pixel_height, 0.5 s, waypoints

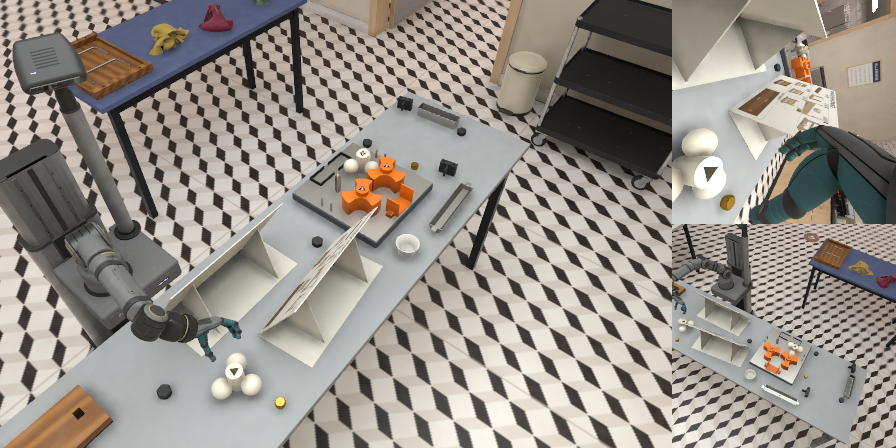R -269 1130 592, 39 87 -30, 61 0 79, 66, tips 13 0 105, 20 78 105, 5 78 106. Base. Camera 1334, 0 75 66, 100 -1 0

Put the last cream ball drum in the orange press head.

R233370072500499499501t500500500i500500500m500500500 B500500500
